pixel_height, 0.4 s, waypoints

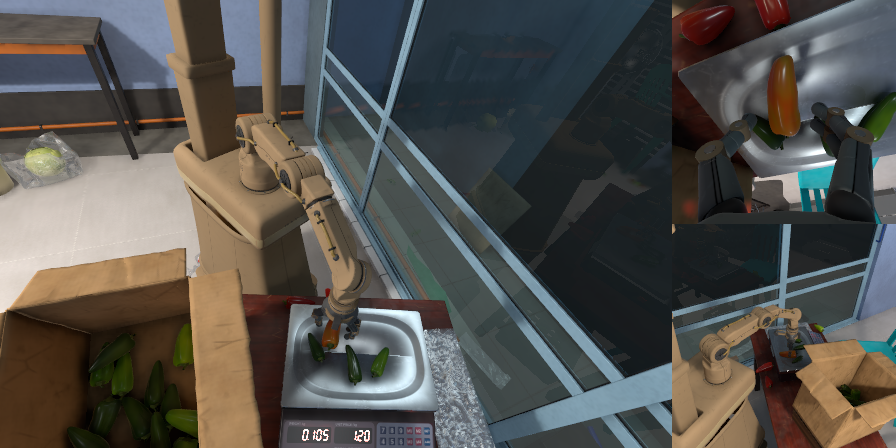R 91 680 296, 0 100 0, 97 0 -26, 55, tips 0 -36 122, 10 34 123, -10 34 123. Camera 825, 10 73 67, 99 -14 0

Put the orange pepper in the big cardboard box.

R332331120500500500490t500505500i500495500m500495500
